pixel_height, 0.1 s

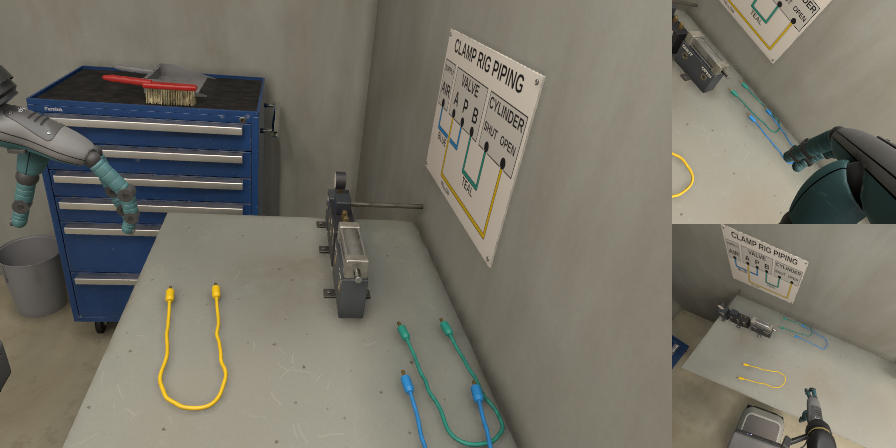R -231 247 420, 0 100 0, 99 0 14, 81, tips 13 -10 103, 18 89 104, 3 90 105. Base. Camera 571, 4 48 87, 100 -9 0

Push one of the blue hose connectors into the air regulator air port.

R075218324500500500500 B543510480
